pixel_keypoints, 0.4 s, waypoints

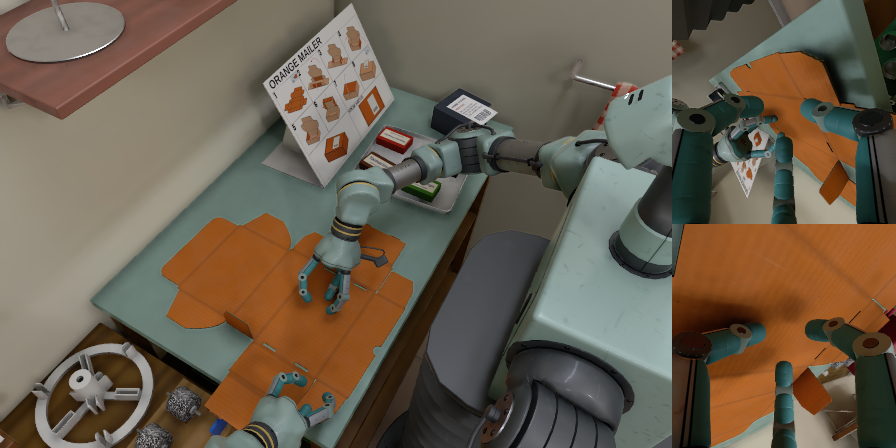R -27 155 1051, -29 90 33, -43 19 -88, 41, tips 0 -27 145, 26 15 147, -26 15 147. L -44 299 880, 43 -11 90, -33 91 27, 39, tips 0 25 146, 25 -14 146, -25 -14 146. Base. Camera 933, -1 -64 -76

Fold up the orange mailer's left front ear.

R503540509495608515478626501t500474505i500500500m500500500 L434810499466782500478737498t500505501i500500500m500500500 B500500500
